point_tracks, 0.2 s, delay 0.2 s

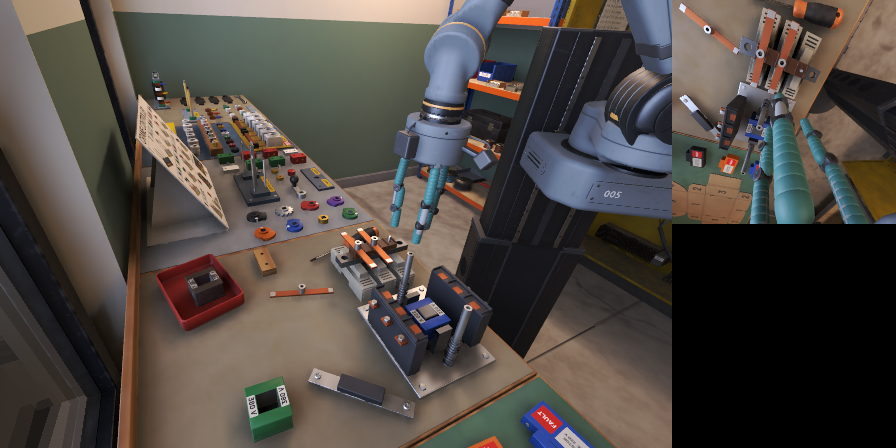R 146 3 622, -9 85 52, 0 -52 85, 55. Base. Camera 1345, 4 -84 -54
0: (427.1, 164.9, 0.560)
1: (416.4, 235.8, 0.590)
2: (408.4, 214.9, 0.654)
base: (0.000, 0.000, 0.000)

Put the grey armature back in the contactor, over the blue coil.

0: (409.3, 156.7, 0.614)
1: (392.6, 219.5, 0.653)
2: (405.7, 204.7, 0.706)
